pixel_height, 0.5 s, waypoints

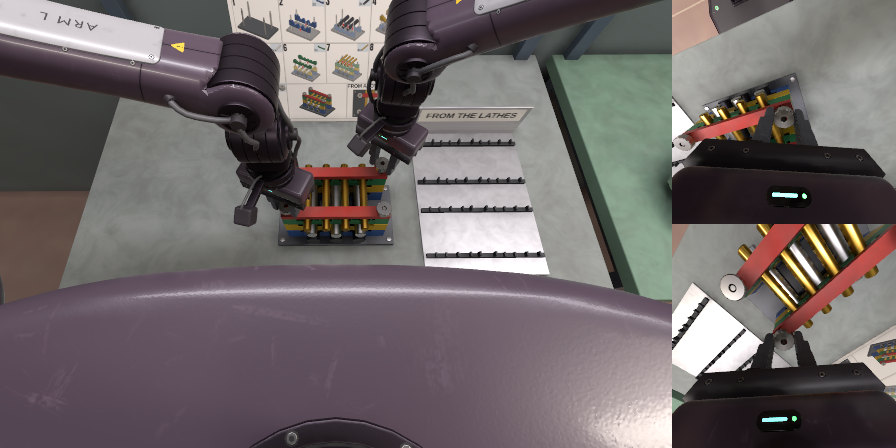R 92 524 339, 0 100 0, -79 0 61, 28. L -92 526 246, 1 100 0, -92 1 40, 28. Base. Head 0 68. Camera 670, 0 93 37, 100 0 0

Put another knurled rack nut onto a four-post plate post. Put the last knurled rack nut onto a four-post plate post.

R381165137500500499492 L286208135500500501492 B500499500
